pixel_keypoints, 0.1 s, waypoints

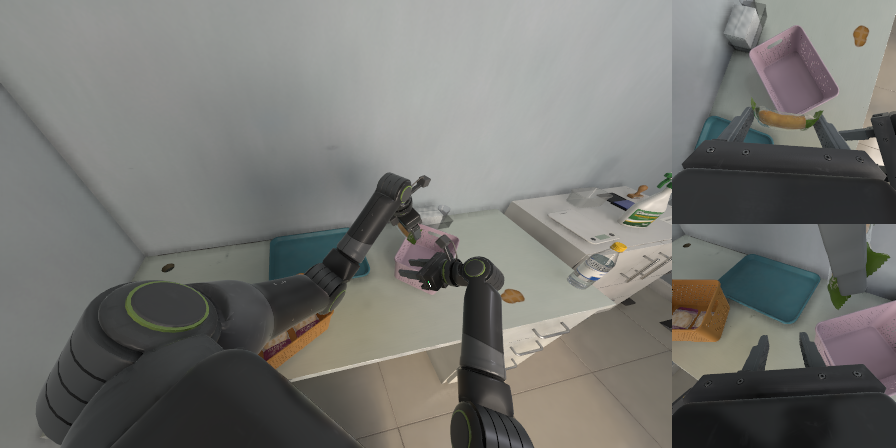R 220 133 681, -52 9 85, 72 -48 50, 44. L 227 4 711, 42 43 80, 43 68 -59, 86. Camera 759, 0 -76 -65

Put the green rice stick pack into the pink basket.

R608569499565573499576555500 L597449454613491469585468460
